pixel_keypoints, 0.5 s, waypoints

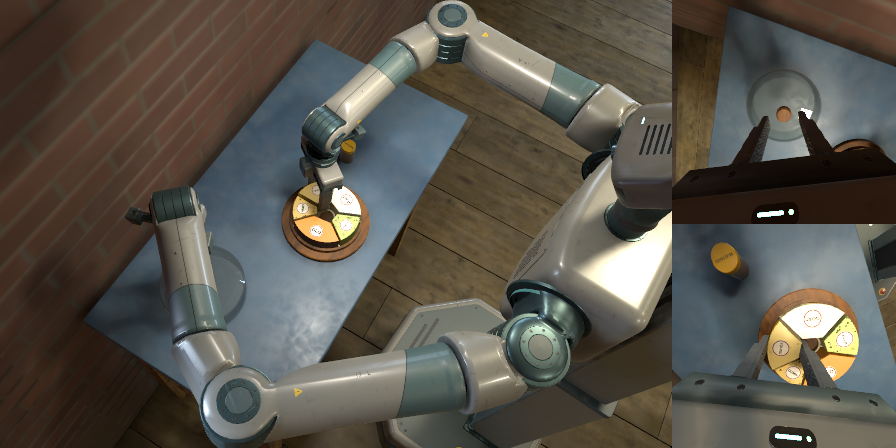R -41 -69 1377, -7 44 89, 38 84 -39, 56. L -278 91 1187, -7 44 89, 8 -89 45, 54. Camera 1255, 7 -44 -89

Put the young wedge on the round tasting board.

R484416505476439503487475505 L353530500
